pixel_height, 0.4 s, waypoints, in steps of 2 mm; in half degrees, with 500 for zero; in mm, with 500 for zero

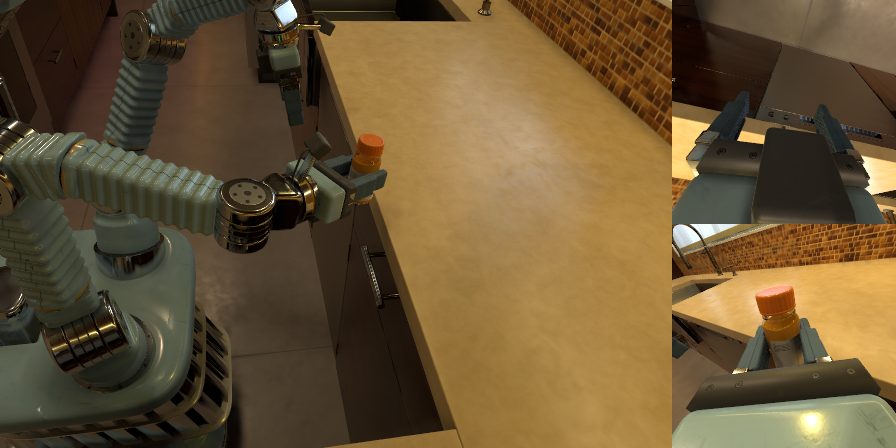R 78 460 616, 73 15 67, 68 0 -73, 42. L -50 499 865, 17 98 -3, -20 6 98, 94. Camera 1441, 5 68 73, 100 -7 0

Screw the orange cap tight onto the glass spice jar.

R417199494500523500490 L291105471
